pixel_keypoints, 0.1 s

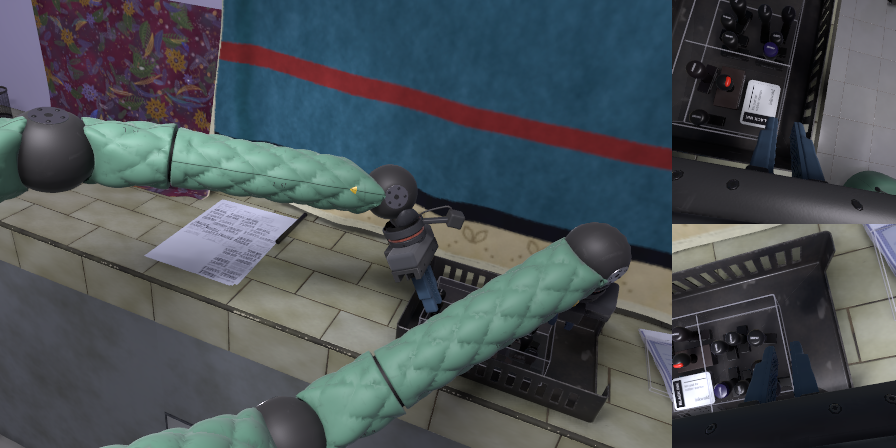R 383 162 944, 10 58 81, 91 27 -31, 16. L 165 132 953, 37 88 28, -40 43 -81, 16. Camera 685, 9 -86 -50

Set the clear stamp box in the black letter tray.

R756565454724617459747627459 L558492473580594474586578474
